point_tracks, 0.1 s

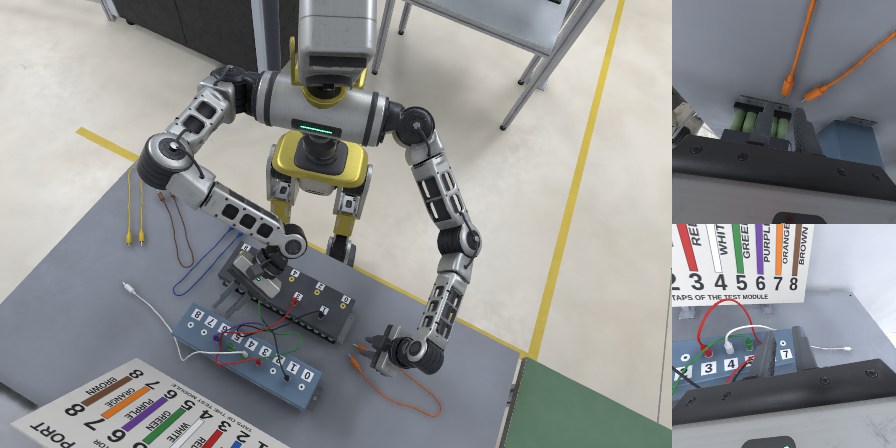R -243 180 862, -71 69 10, -70 -69 -19, 23. L 81 316 1022, -52 17 84, -45 78 -44, 26. Base. Camera 1102, 9 -45 -89
0: (261.6, 268.4, 0.850)
1: (230.5, 312.5, 0.866)
2: (215.8, 299.7, 0.858)
10: (397.1, 350.6, 0.921)
11: (362.9, 354.0, 1.012)
12: (370.2, 337.7, 1.032)
base: (0.000, 0.000, 0.000)

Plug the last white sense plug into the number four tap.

0: (236.6, 265.0, 0.835)
1: (208.4, 303.6, 0.876)
2: (191.3, 292.8, 0.857)
10: (397.1, 350.6, 0.921)
11: (362.9, 354.0, 1.012)
12: (370.2, 337.8, 1.032)
